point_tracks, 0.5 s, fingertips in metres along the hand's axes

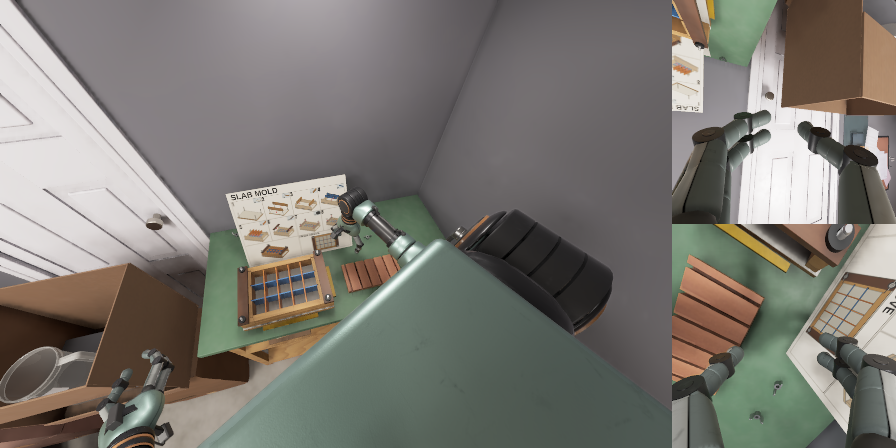R 40 69 864, -4 59 81, -73 -57 37, 81, tips 0 -53 146, 12 45 147, -12 44 147. L -404 294 460, -57 -31 76, -77 52 -37, 28, tips 0 23 145, 12 -22 146, -12 -22 146. Base. Camera 1687, 0 -60 -80
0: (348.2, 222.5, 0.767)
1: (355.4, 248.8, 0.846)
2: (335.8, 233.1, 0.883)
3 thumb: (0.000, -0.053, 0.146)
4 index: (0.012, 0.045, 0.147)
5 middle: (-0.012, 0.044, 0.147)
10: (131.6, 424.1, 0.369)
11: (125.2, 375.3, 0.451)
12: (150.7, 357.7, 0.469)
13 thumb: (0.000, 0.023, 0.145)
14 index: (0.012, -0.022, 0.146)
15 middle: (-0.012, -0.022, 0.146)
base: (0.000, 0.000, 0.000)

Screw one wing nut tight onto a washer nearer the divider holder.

0: (367.5, 214.3, 0.803)
1: (367.4, 239.0, 0.884)
2: (359.5, 226.5, 0.918)
3 thumb: (0.000, -0.037, 0.146)
4 index: (0.012, 0.023, 0.147)
5 middle: (-0.012, 0.022, 0.147)
10: (131.9, 424.0, 0.369)
11: (125.5, 375.2, 0.451)
12: (150.8, 357.6, 0.469)
